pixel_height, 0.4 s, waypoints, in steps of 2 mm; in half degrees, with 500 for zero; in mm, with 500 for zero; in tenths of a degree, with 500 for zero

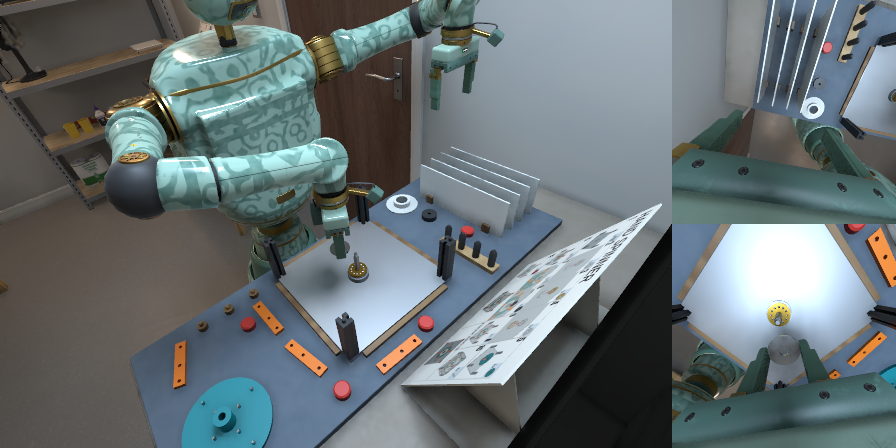R -61 513 530, -1 100 0, 11 0 -99, 42. L 239 344 837, 0 100 0, -78 0 -62, 110. Base. Camera 1452, -9 65 76, 99 13 0

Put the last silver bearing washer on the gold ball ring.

R354246462499497498490 L450095554500500500500
